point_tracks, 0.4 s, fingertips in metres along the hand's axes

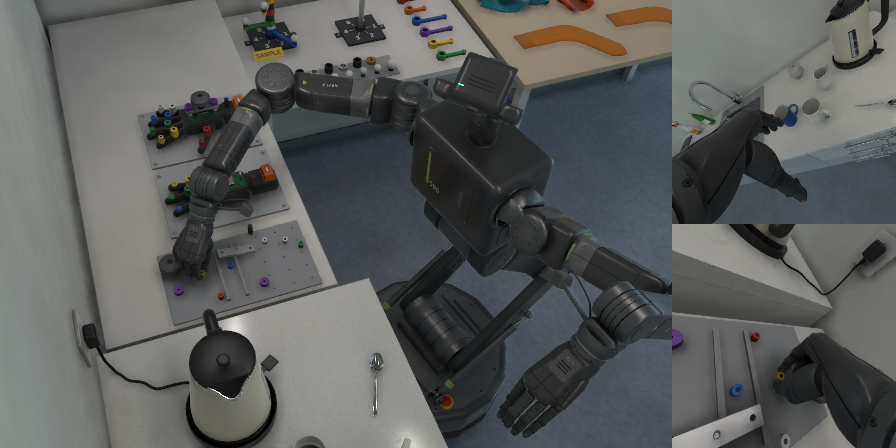R -319 114 1652, -5 66 75, -34 70 -63, 3, tips 15 33 124, 16 59 126, 7 43 74, -10 40 66, -22 39 60. L 318 283 1131, -4 62 79, 83 -42 37, 96, tips 15 12 123, 21 -106 124, 4 -106 125, -13 -107 122, -28 -104 102. Base. Camera 2250, 4 -62 -78
0: (195.8, 238.7, 1.562)
1: (203.0, 267.4, 1.659)
2: (198.6, 274.5, 1.645)
3 thumb: (0.015, 0.033, 0.124)
4 index: (0.016, 0.059, 0.126)
5 middle: (0.007, 0.043, 0.074)
6 ring: (-0.010, 0.040, 0.066)
7 little: (-0.022, 0.039, 0.060)
10: (551.1, 362.7, 1.037)
11: (556.0, 378.8, 1.153)
12: (504.0, 415.0, 1.110)
13 thumb: (0.015, 0.012, 0.123)
14 index: (0.021, -0.106, 0.124)
15 middle: (0.004, -0.106, 0.125)
16 ring: (-0.013, -0.107, 0.122)
17 little: (-0.028, -0.104, 0.102)
base: (0.000, 0.000, 0.000)

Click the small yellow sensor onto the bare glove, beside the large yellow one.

0: (195.1, 236.7, 1.556)
1: (202.2, 266.1, 1.653)
2: (198.2, 272.3, 1.640)
3 thumb: (0.016, 0.045, 0.120)
4 index: (0.018, 0.048, 0.122)
5 middle: (0.007, 0.043, 0.069)
6 ring: (-0.010, 0.040, 0.061)
7 little: (-0.020, 0.039, 0.056)
10: (550.9, 362.7, 1.037)
11: (555.8, 378.8, 1.153)
12: (503.8, 415.0, 1.110)
